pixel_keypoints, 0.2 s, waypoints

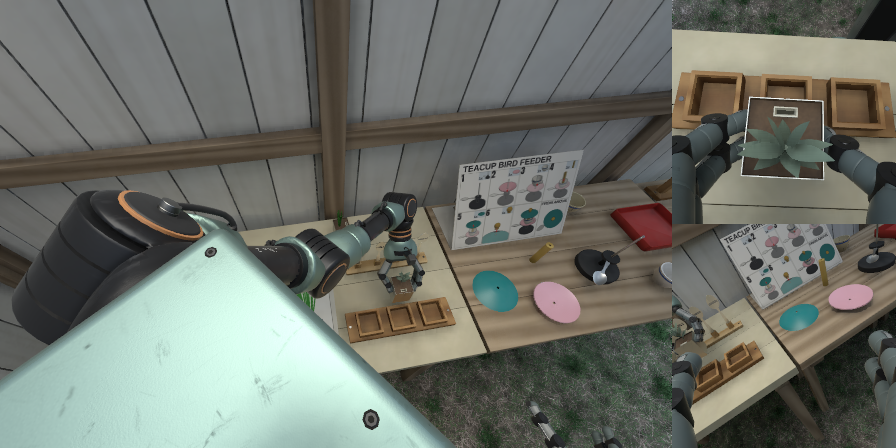R 427 366 529, 16 -53 84, 92 39 7, 126, tips 0 -75 146, 12 74 147, -12 74 147. L 183 175 818, 10 94 34, -99 14 -9, 46, tips 0 32 145, 12 -31 146, -12 -31 146. Base. Camera 882, 0 -58 -81

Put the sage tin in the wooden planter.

R773895500697776500765817500t500500500 L564541492556601493574596492t500474491i500522494m500522494 B500500500
